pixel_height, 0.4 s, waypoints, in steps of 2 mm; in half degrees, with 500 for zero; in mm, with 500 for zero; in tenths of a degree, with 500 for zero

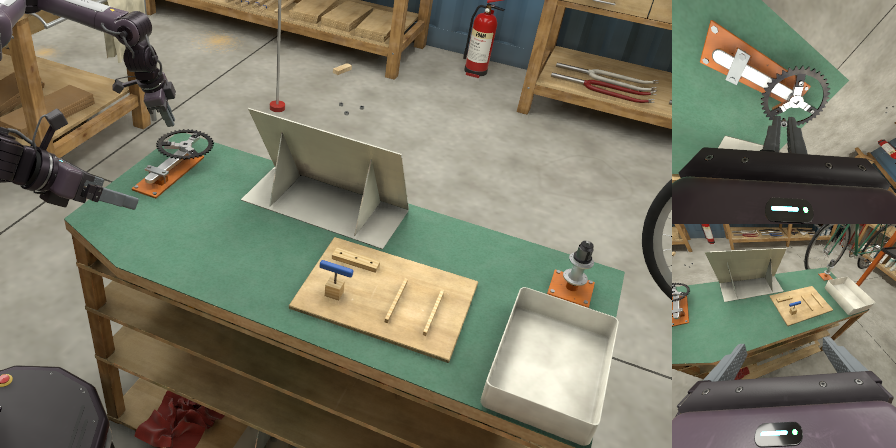R -335 732 1003, 66 59 46, 68 -20 -70, 110. L -385 991 1709, 24 95 21, -9 -19 98, 9. Base. Camera 1992, 4 61 79, 100 -7 0

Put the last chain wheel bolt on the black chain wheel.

R113191630 L186130483473429508497 B500500500
